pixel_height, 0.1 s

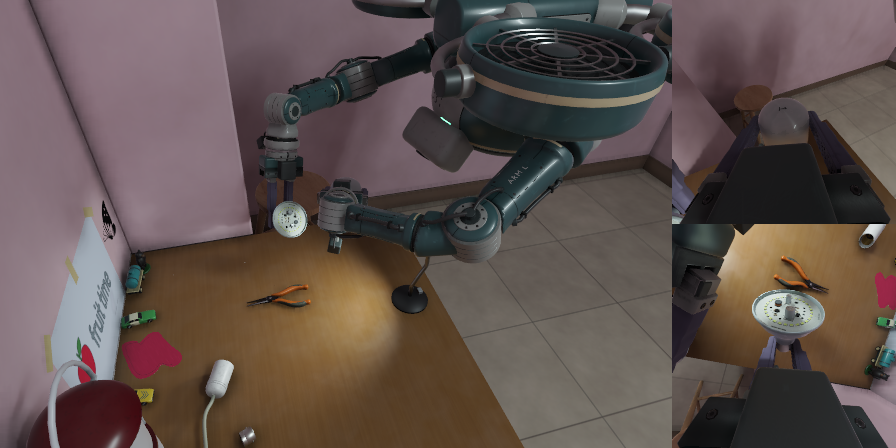R -118 589 716, -7 93 -35, -88 -23 -43, 20. L 23 566 790, 9 44 89, 100 -1 -10, 68. Camera 678, 0 64 77, 100 0 0

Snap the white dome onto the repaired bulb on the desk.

R278220091500500500480 L345188121500501500490
